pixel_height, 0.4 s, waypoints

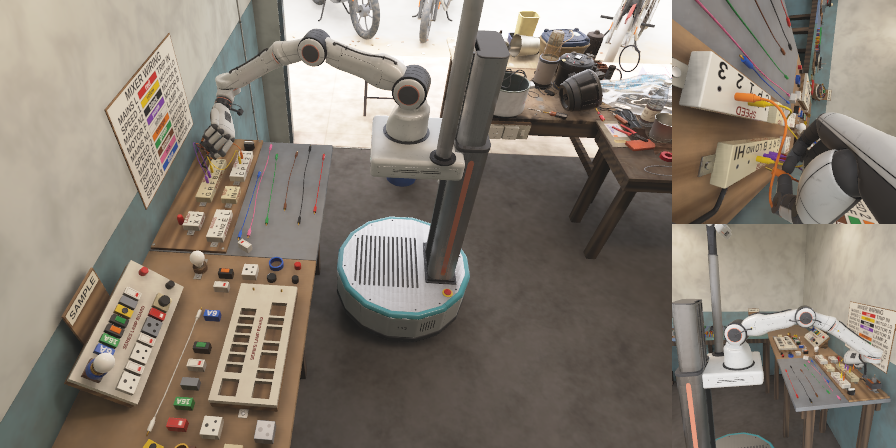R -498 1034 1407, -64 60 -47, 59 0 -81, 0, tips 25 60 154, 25 85 155, 9 64 89, -14 61 79, -31 59 72. Base. Camera 1132, 0 71 71, 100 0 0

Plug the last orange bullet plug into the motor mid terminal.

R208159073500501501501t502513493i502489494m500500500r499500500l501500500 B500500500
